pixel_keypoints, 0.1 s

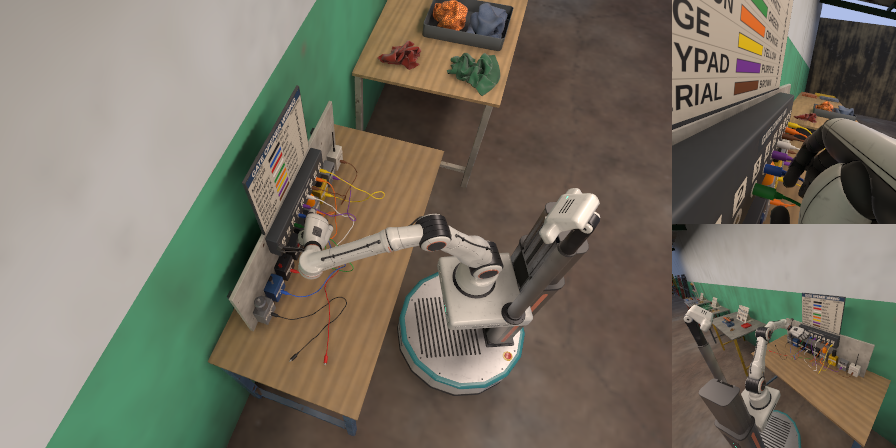R -125 14 1820, -28 4 96, 37 -92 14, 14, tips 24 42 154, 24 92 157, 9 62 105, -14 57 94, -30 56 85. Base. Camera 1819, -5 -50 -87

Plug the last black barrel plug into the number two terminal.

R477503492467511492470499492t500499500i500500500m500500500r500500500l500500500 B500500500
